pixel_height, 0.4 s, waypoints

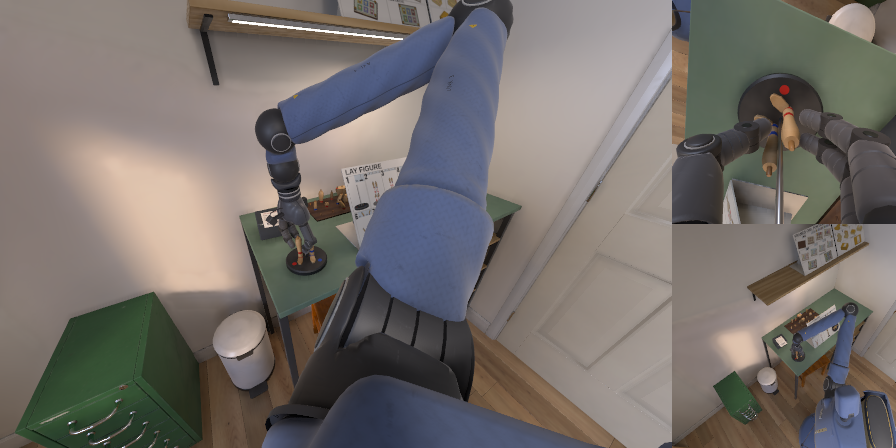R -114 439 572, 6 99 10, -72 -2 69, 32, tips 0 -26 176, 15 27 178, -15 29 178. Base. Head -72 32. Camera 519, 0 53 85, 100 0 0

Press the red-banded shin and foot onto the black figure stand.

R300243080499500501497i500498501m500496500 B500500500
